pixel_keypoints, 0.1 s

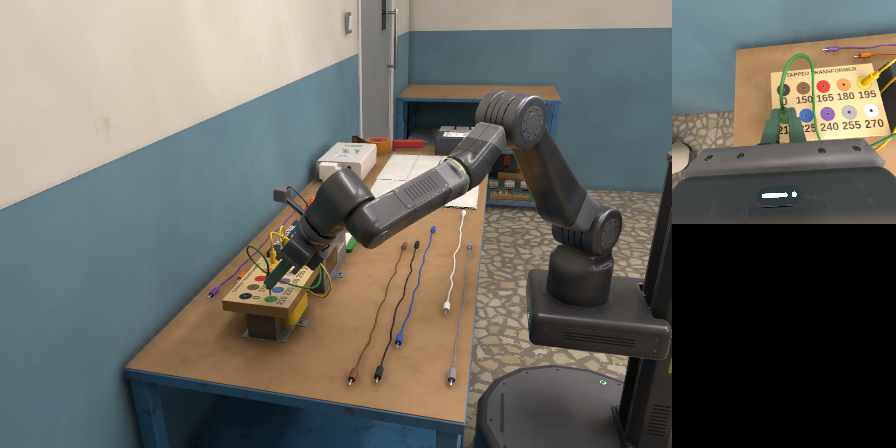R -117 102 1050, -59 67 45, 27 -37 89, 11. Base. Camera 628, -3 -93 -38

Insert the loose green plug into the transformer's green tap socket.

R474521503435587506439579497 B500500500
